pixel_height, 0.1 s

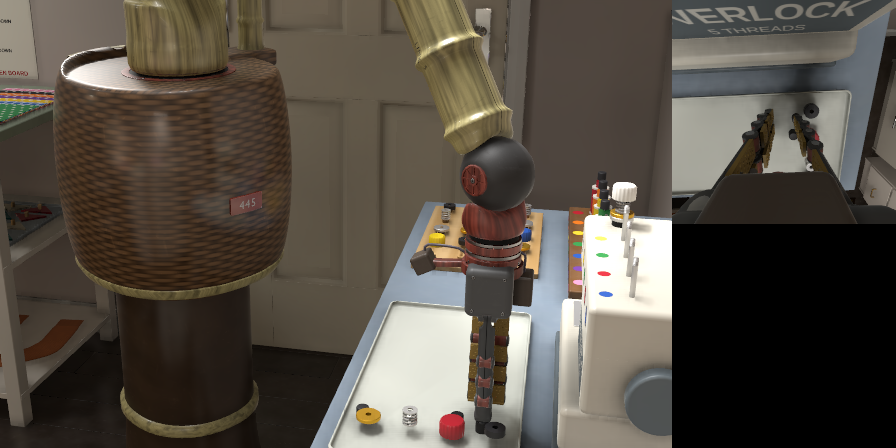R 176 569 969, 0 100 -1, -24 -1 -97, 32. Base. Camera 608, 0 34 94, 100 1 0

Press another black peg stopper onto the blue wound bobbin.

R483392039500500500499 B500500500
